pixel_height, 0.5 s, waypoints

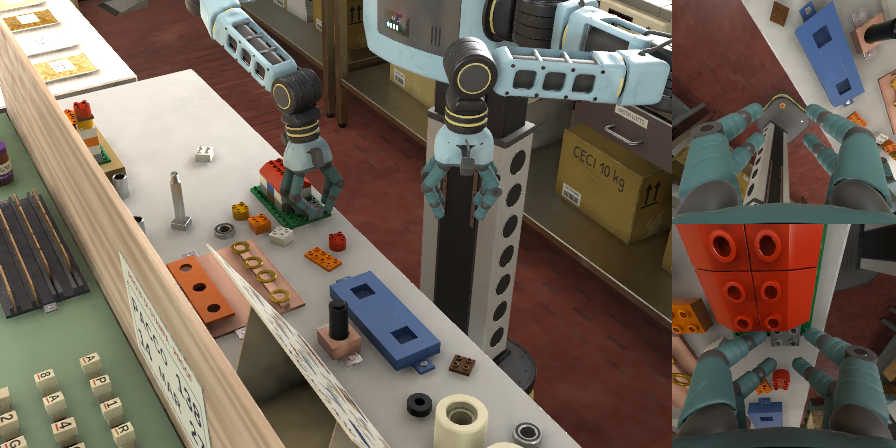R -54 864 1308, 12 98 -16, 87 -3 49, 38, tips 18 -26 131, 19 29 131, -19 17 129, -19 -16 129. L 172 704 1065, 0 100 0, -100 0 8, 44, tips 19 30 131, 19 -30 131, -19 -30 131, -19 30 131. Base. Camera 899, -1 57 82, 100 2 0

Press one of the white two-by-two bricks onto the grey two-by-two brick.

R297163109504513502507t500495500i500502500m500512502r500486502 L459203195500500500501t500501500i500500500m500500500r500501500 B500500500
